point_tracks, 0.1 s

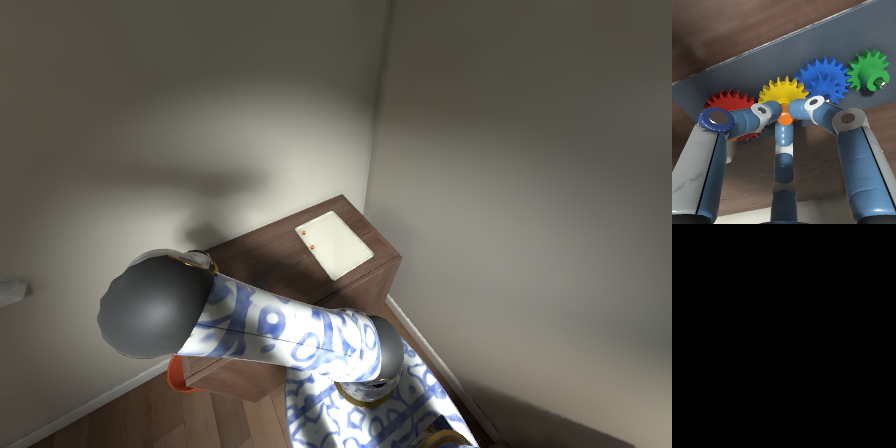R -333 255 710, -3 63 77, -94 -27 18, 8, tips 0 -11 145, 11 6 145, -11 7 145. Base. Camera 756, 0 -66 -75
0: (215.4, 288.1, 0.617)
1: (233.7, 305.1, 0.707)
2: (226.0, 302.0, 0.712)
3: (0.000, -0.011, 0.145)
4: (0.011, 0.006, 0.145)
5: (-0.011, 0.007, 0.145)
base: (0.000, 0.000, 0.000)

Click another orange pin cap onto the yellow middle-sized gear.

0: (214.7, 287.2, 0.614)
1: (232.3, 303.8, 0.705)
2: (226.9, 301.7, 0.709)
3: (0.000, 0.005, 0.136)
4: (-0.012, -0.005, 0.130)
5: (0.011, -0.006, 0.130)
